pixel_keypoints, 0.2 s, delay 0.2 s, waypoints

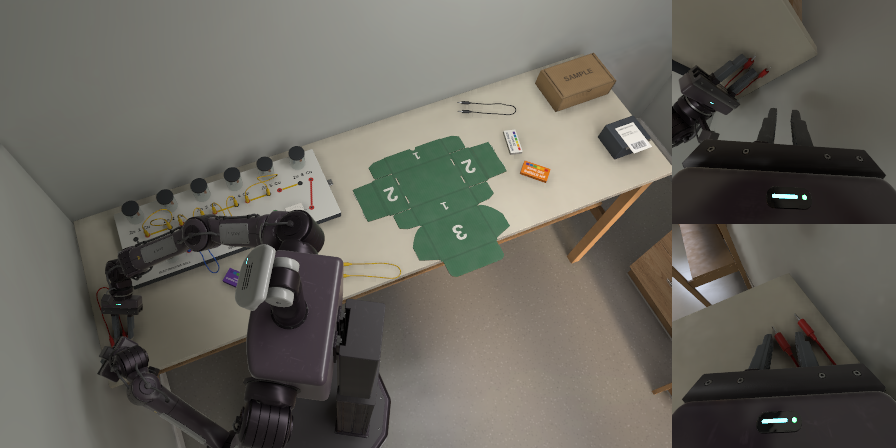R -654 339 1778, -3 97 22, -100 -3 2, 32. L -635 371 1606, -59 13 79, -38 82 -42, 20. Base. Camera 2612, 0 -45 -89

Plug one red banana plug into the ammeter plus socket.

R286607500292663500285662500 L286700500269706500277687500 B500500500
